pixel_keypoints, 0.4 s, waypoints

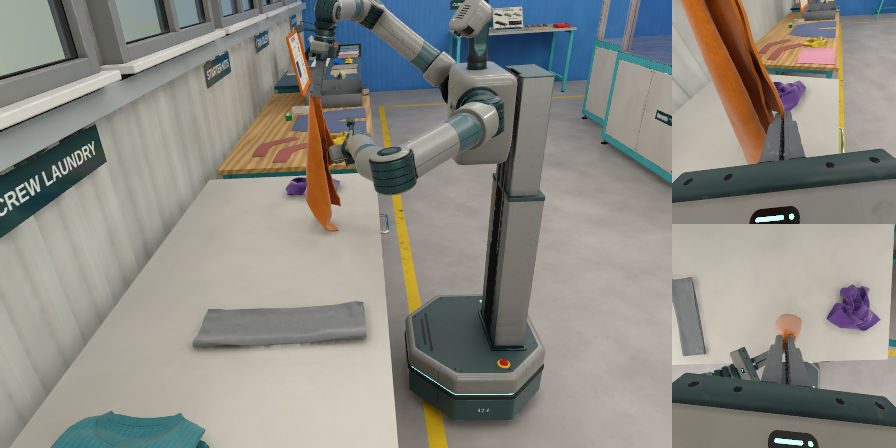R -64 -443 1608, -14 91 40, 25 -36 90, 6. L 9 -229 1688, -23 7 97, 95 -22 24, 3. Base. Camera 1632, -6 -89 -46

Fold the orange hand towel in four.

R480250502472305500478305504 L516380490508396489505398490 B500500500
